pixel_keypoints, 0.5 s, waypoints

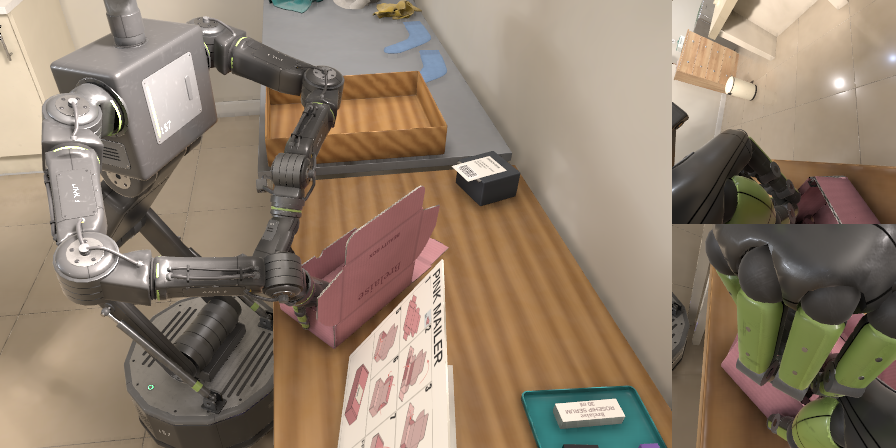R -53 194 1093, -2 84 55, 50 -46 73, 2, tips 19 44 124, 20 63 125, 5 59 124, -13 55 121, -28 58 109. L -97 118 1091, 35 84 41, 69 -53 49, 0, tips 12 -35 123, 21 -43 123, 4 -49 125, -12 -51 122, -27 -53 109. Base. Camera 1639, -3 -78 -62

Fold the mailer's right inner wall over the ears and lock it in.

R471585508469659509473651505t503538477i500476490m500489495r500497499l500500500 L429521513457590514450599514t501496499i502490502m500500500r500500500l500500500
